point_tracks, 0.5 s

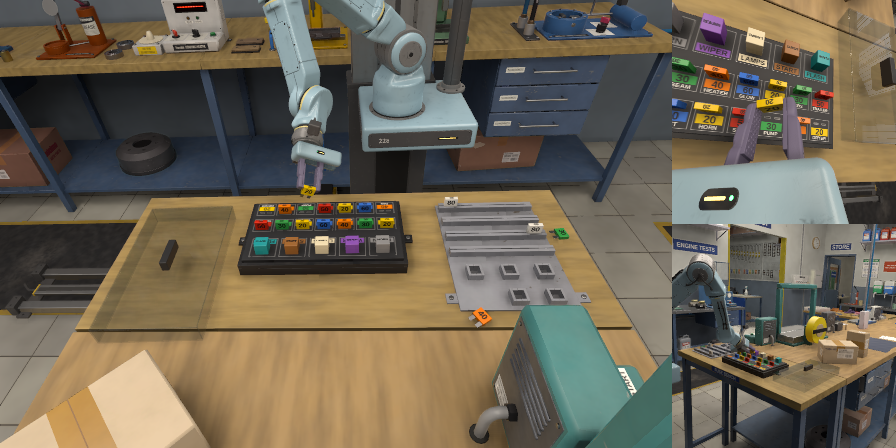R -70 -87 875, -7 96 -27, -90 -18 -41, 26. Base. Camera 1485, -5 -75 -66
0: (307.2, 131.6, 0.907)
1: (312.2, 184.7, 0.884)
2: (292.0, 179.9, 0.865)
base: (0.000, 0.000, 0.000)

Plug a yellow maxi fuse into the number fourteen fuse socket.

0: (265.7, 137.6, 0.928)
1: (269.9, 186.8, 0.891)
2: (253.0, 185.9, 0.888)
